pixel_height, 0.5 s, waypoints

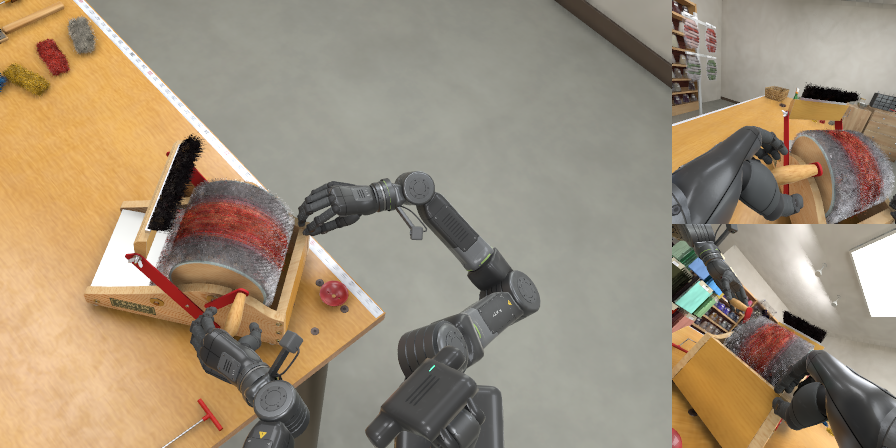R 40 1424 896, -76 61 -24, -58 -79 -19, 10, tips 17 37 123, 22 57 126, 4 67 125, -13 63 122, -28 56 109. L -94 1308 633, 4 60 80, 96 20 -20, 59, tips 15 -10 125, 21 -83 126, 4 -84 126, -12 -83 122, -28 -83 109. Camera 1541, 5 84 54, 100 -6 0

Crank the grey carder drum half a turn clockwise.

R309230112500500499490t499502499i499495499m500498500r500499500l500501500 L229326233499501500501t500501500i500499500m500499500r500499500l500496500
